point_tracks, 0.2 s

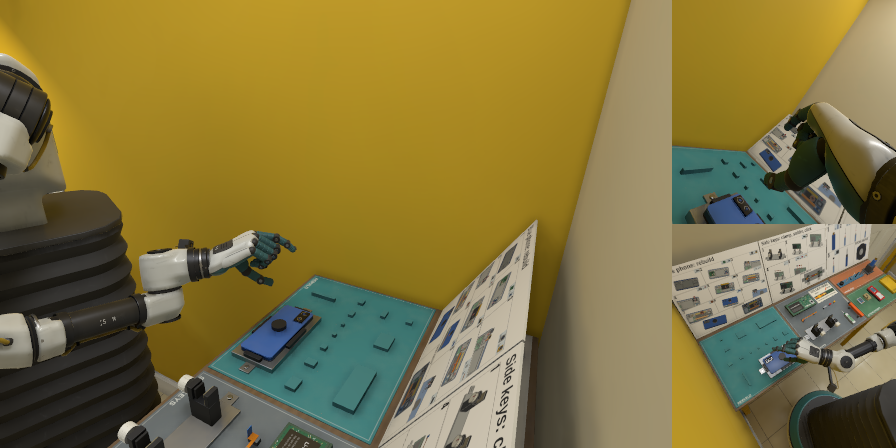R -119 84 776, 79 46 41, 56 -81 -16, 48, tips 15 3 124, 15 90 125, 6 43 74, -10 40 66, -21 39 60. Base. Camera 521, 1 -93 -37
0: (225.9, 237.7, 0.726)
1: (269.3, 276.3, 0.782)
2: (286.9, 250.3, 0.770)
3: (0.015, 0.003, 0.124)
4: (0.015, 0.090, 0.125)
5: (0.006, 0.043, 0.074)
6: (-0.010, 0.040, 0.066)
7: (-0.021, 0.039, 0.060)
base: (0.000, 0.000, 0.000)

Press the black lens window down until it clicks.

done
